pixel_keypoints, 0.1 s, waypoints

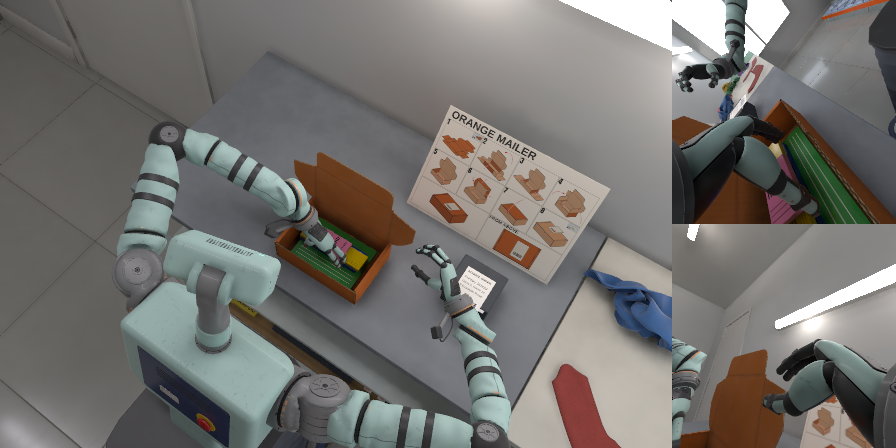R 185 81 1413, -73 -43 52, 23 -88 -41, 30, tips 13 18 105, 18 61 105, 4 61 105. L -33 74 1561, 2 45 89, -84 -48 25, 81, tips 13 10 103, 18 -89 104, 4 -89 105. Base. Camera 2300, 1 -48 -87

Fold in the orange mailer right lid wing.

R626590500579565499584540501t500501500i500500500m500500500 L484517510474538507498558512t500481501i500519501m500520500 B500501500
